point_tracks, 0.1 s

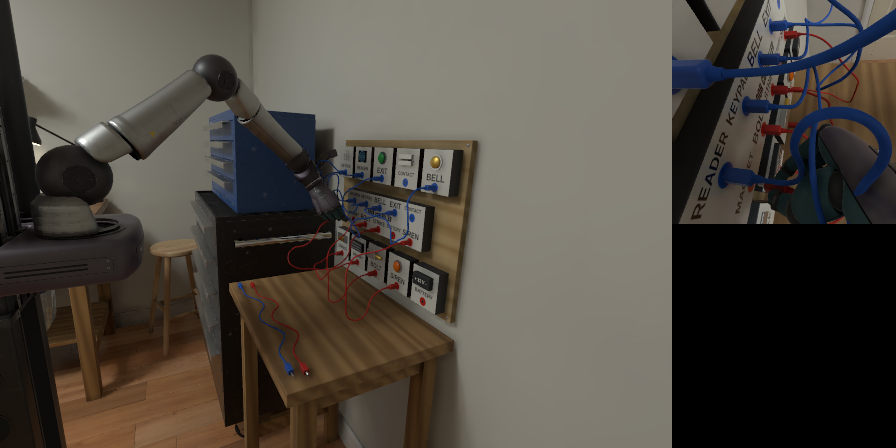R 24 -24 1099, 46 59 66, 33 58 -75, 1, tips 16 35 124, 16 58 126, 7 44 65, -10 42 58, -22 41 53. Base. Camera 456, 4 -97 -23
0: (324.8, 192.1, 1.020)
1: (341.3, 214.1, 1.107)
2: (343.5, 217.7, 1.091)
3: (0.016, 0.035, 0.124)
4: (0.016, 0.058, 0.126)
5: (0.007, 0.044, 0.065)
6: (-0.010, 0.042, 0.058)
7: (-0.022, 0.041, 0.053)
base: (0.000, 0.000, 0.000)

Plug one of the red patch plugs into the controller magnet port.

0: (324.4, 191.8, 1.022)
1: (341.3, 214.3, 1.107)
2: (343.5, 217.5, 1.092)
3: (0.016, 0.042, 0.123)
4: (0.017, 0.051, 0.123)
5: (0.006, 0.044, 0.066)
7: (-0.021, 0.041, 0.053)
